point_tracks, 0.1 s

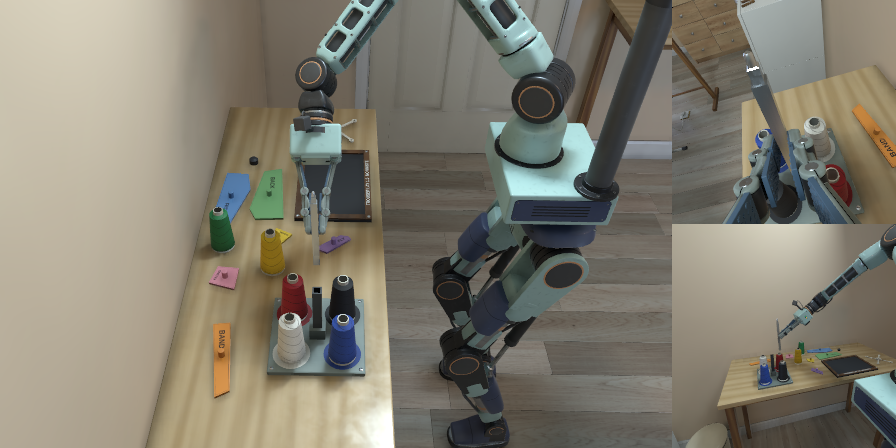R -38 -2 1190, 0 99 -17, -100 0 1, 11. Base. Camera 1057, 1 -74 -67
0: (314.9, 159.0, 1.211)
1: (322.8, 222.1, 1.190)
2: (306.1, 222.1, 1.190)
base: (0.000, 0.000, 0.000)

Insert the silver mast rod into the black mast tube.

0: (316.9, 172.5, 1.187)
1: (322.0, 236.6, 1.163)
2: (310.8, 236.6, 1.163)
